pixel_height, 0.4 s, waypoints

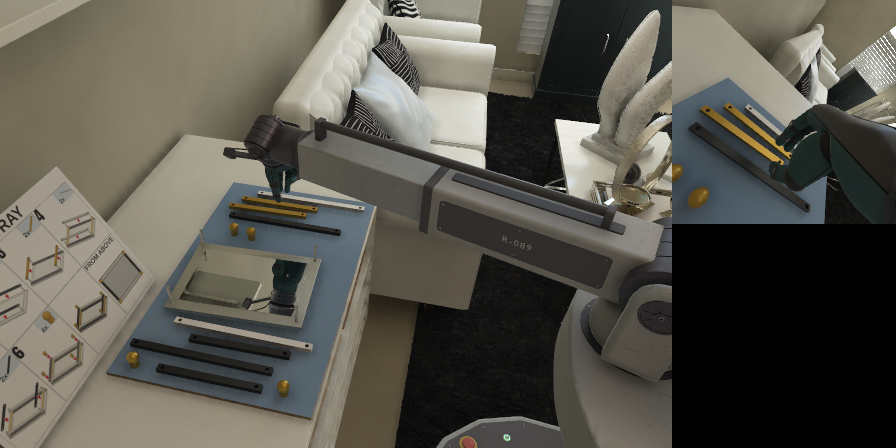R -111 742 1038, 2 100 -3, 21 3 98, 24, tips 15 28 122, 23 67 123, 6 67 123, -9 32 78, -18 32 71. Base. Camera 839, 1 63 78, 100 -2 0

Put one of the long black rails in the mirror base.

R282205056500498500500t500500500i501501500m501501500r500500500l501500500 B500500500
